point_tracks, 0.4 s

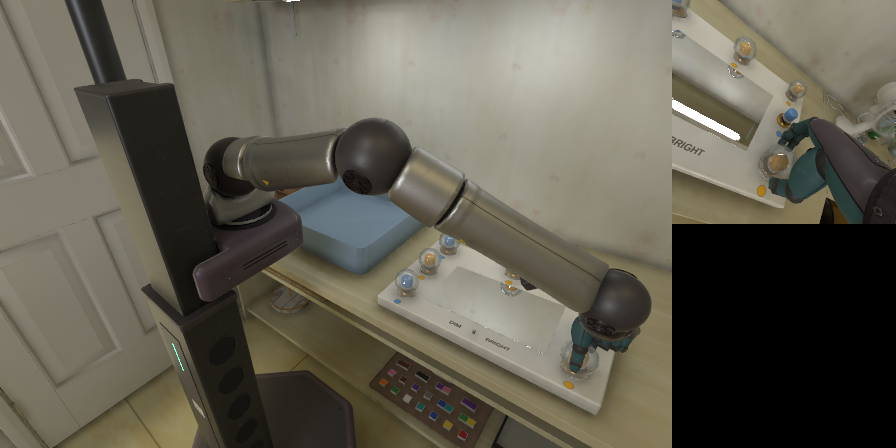R 430 227 630, 6 87 50, 72 -38 58, 47, tips 14 15 124, 24 77 125, 6 77 125, -10 43 56, -22 42 51. Base. Camera 606, -5 -87 -49
0: (601.2, 300.7, 0.571)
1: (573.4, 364.1, 0.611)
2: (585.9, 341.7, 0.649)
3: (0.014, 0.015, 0.124)
4: (0.024, 0.077, 0.125)
5: (0.006, 0.077, 0.125)
6: (-0.010, 0.043, 0.056)
7: (-0.022, 0.042, 0.051)
base: (0.000, 0.000, 0.000)

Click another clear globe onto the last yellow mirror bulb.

0: (597.8, 306.6, 0.578)
1: (571.7, 366.3, 0.622)
2: (581.3, 348.9, 0.652)
3: (0.019, 0.058, 0.110)
4: (0.022, 0.056, 0.120)
5: (0.006, 0.056, 0.118)
